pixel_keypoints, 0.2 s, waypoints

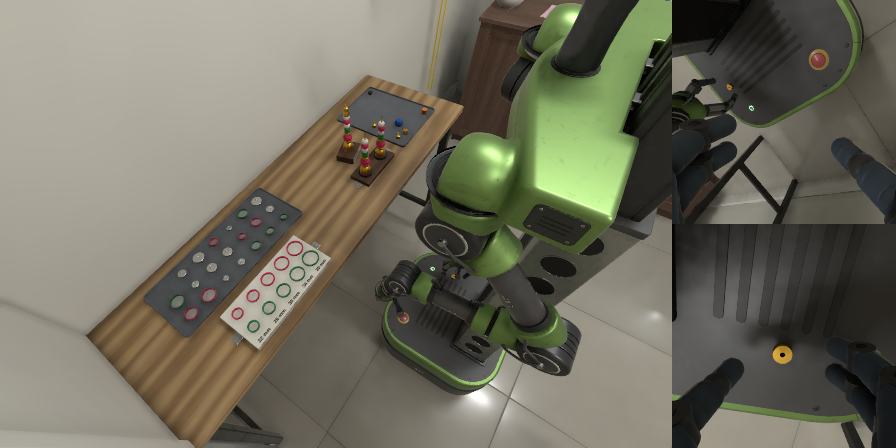R 505 209 1407, 7 56 83, -94 -23 24, 63, tips 0 -40 150, 12 40 151, -12 40 151. L 211 230 1113, 40 26 88, -88 38 29, 71, tips 0 45 145, 12 -43 146, -12 -43 147. Base. Camera 1629, -8 -56 -82

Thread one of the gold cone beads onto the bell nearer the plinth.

R624552500636579495601565505t500466496i500530497m500535496 L552596500548608502575593499t500500500i500500500m500500500 B500500500
